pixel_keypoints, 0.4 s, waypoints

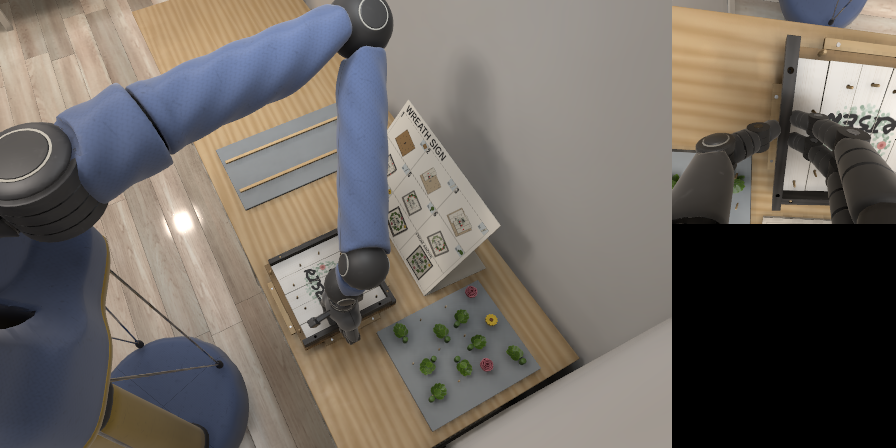R 13 242 1164, -1 47 88, -49 -77 40, 7, tips 0 -15 176, 15 15 178, -15 15 177. Base. Camera 1187, -2 -50 -87

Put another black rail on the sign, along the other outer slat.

R505623503506651504501641502t500527486i500475489m500476488 B500500499
